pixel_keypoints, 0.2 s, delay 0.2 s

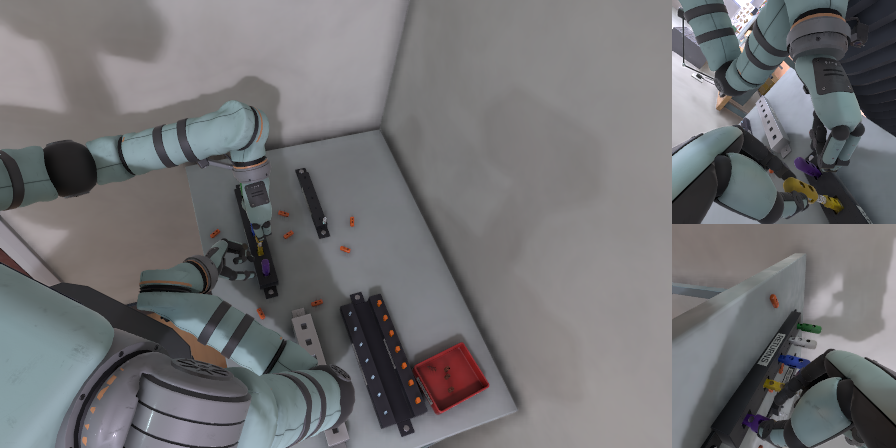R -163 79 891, 67 30 67, -14 -85 51, 11, tips 13 23 105, 13 55 105, 6 37 62. L -143 14 876, -7 52 85, -38 -80 45, 4, tips 13 -27 105, 14 -50 106, 6 -37 53. Base. Camera 865, 9 -52 -85

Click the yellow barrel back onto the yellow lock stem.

R359536500414573498413548502t500500500i500500500m500500500 L418459509421507506424518509t501492498i500508498m500500500 B500500500
